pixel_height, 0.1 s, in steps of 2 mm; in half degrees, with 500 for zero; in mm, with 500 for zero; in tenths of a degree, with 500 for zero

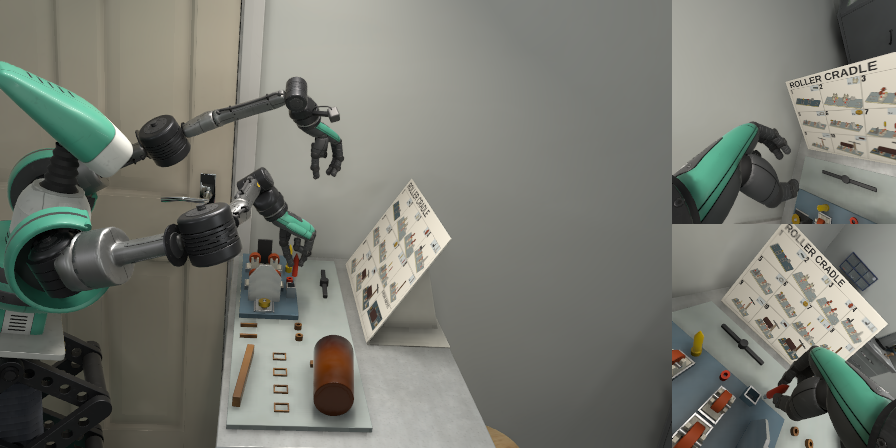R -25 665 1489, 3 100 0, 97 -2 24, 1, tips 15 36 125, 16 58 126, 7 45 62, -11 43 56, -22 42 51. L 21 485 1633, 0 100 0, -67 0 -74, 37, tips 15 -21 124, 24 -73 125, 6 -73 125, -10 -40 66, -22 -39 59. Base. Camera 1648, 4 35 93, 99 -10 0

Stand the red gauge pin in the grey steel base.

R292251492501491498499t501512496i502489496m500500500r500500500l501499501 L323171582500500500501t501500500i500500500r500500500l500500500 B500500500
